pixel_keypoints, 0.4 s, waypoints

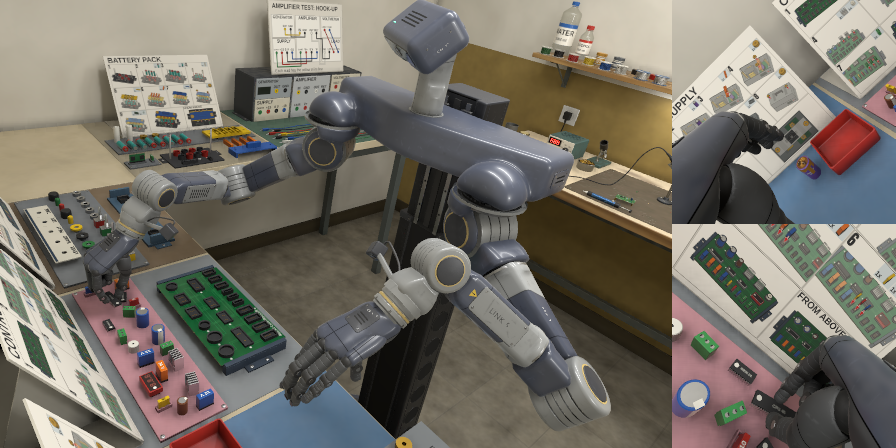R -464 148 1042, -14 87 48, -68 27 -68, 3, tips 15 33 124, 16 58 125, 6 44 69, -10 40 61, -21 39 55. L -18 226 733, -31 87 38, 82 4 57, 96, tips 15 12 123, 21 -106 124, 4 -106 125, -13 -107 122, -28 -104 102. Base. Camera 741, 14 -87 -48

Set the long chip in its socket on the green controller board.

R317533475323605476316609480t501508498i501493497m500500497r500500497l500501498 L513630500 B500500500
